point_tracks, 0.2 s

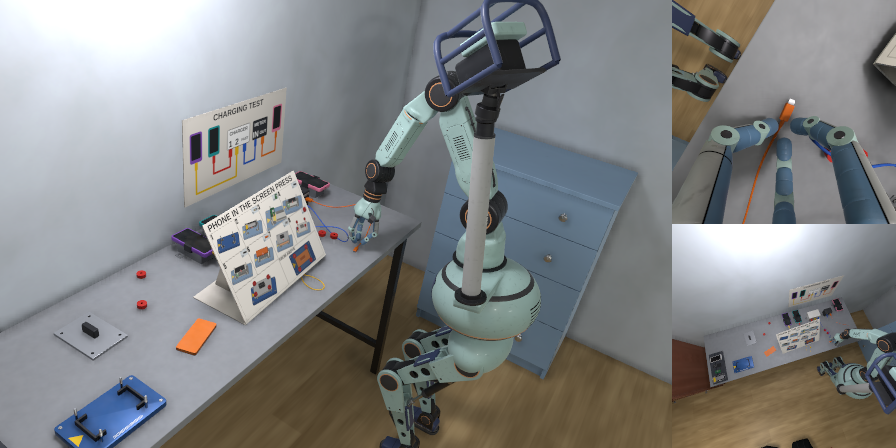R 79 51 1946, -25 89 38, -87 -38 31, 16, tips 0 -16 147, 14 8 147, -14 8 146. Base. Camera 1072, 11 -85 -51
0: (367.9, 206.4, 1.901)
1: (363.0, 240.1, 1.941)
2: (353.6, 235.9, 1.952)
3: (0.000, -0.016, 0.147)
4: (0.014, 0.008, 0.147)
5: (-0.014, 0.008, 0.146)
base: (0.000, 0.000, 0.000)

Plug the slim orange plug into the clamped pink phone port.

0: (367.9, 206.4, 1.901)
1: (363.0, 240.1, 1.941)
2: (353.5, 235.9, 1.952)
3: (0.000, -0.016, 0.146)
4: (0.015, 0.009, 0.147)
